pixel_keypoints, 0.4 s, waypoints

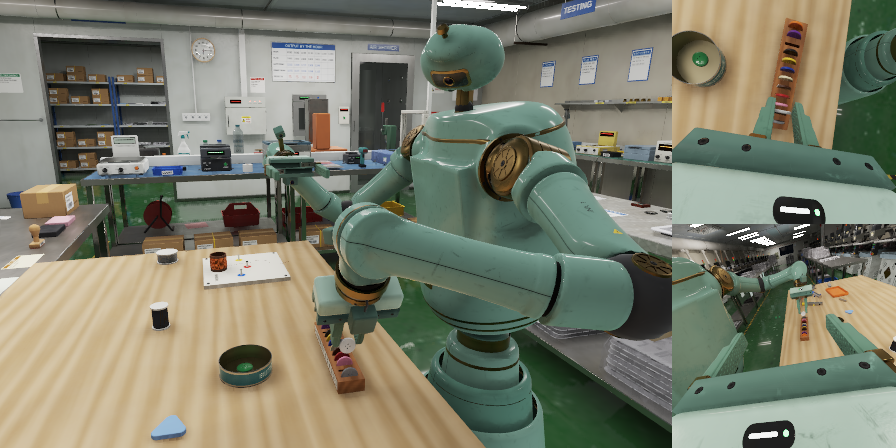R -80 -116 1026, 37 30 -88, -93 8 -36, 110. L 17 165 652, -11 71 70, 98 -6 21, 24. Camera 396, 0 -97 -25

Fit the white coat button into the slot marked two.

R451411500 L523601497523672496498676497
